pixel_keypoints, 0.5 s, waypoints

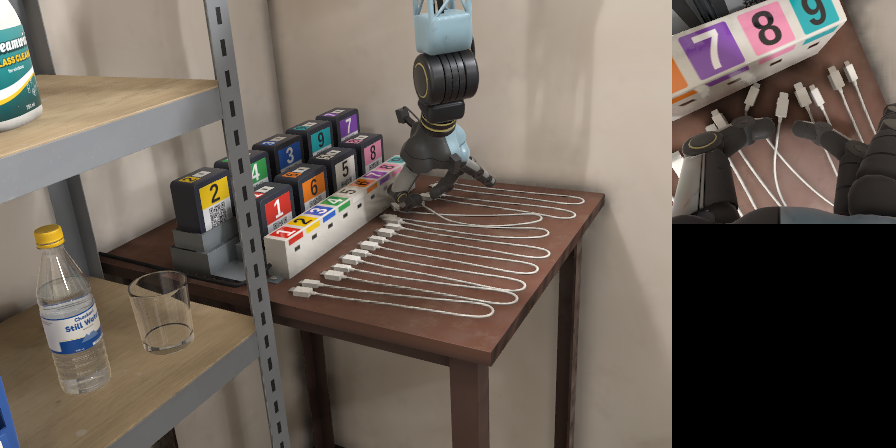R 166 -46 1318, -2 67 74, 86 -37 35, 20, tips 0 -23 158, 30 125 157, 0 20 160, -30 125 157. Base. Camera 484, -9 -92 -37

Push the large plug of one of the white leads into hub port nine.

R593391507577468505593460503t500501500i500500500m500500500r500500500 B500500500
